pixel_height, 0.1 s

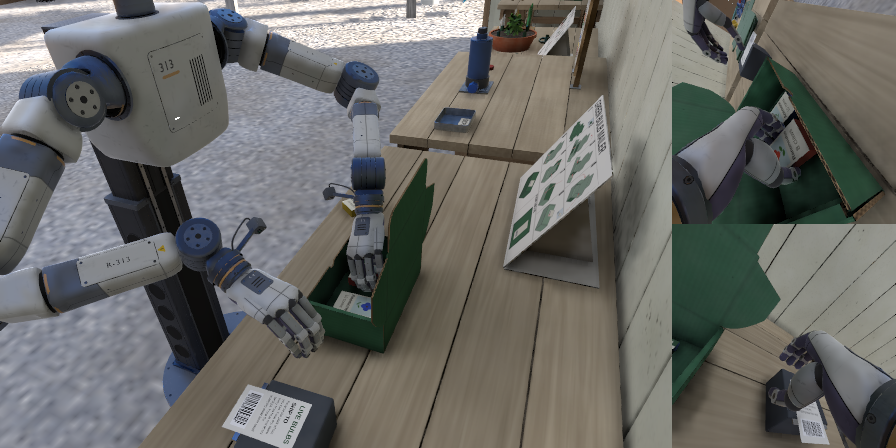R -96 559 478, 34 91 -22, 76 -40 -50, 46, tips 15 16 124, 21 77 125, 4 77 125, -13 78 121, -27 80 110. L 31 653 717, 27 95 -13, 42 0 91, 51, tips 15 -12 125, 21 -78 125, 4 -78 126, -13 -78 122, -27 -75 109. Base. Camera 688, -4 58 82, 100 7 0

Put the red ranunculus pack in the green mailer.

R301337129500500500499t500501500i500500500l500500500 L371280020500500500485t500488499i500508499m500503499r500501500l500500500 B500500500
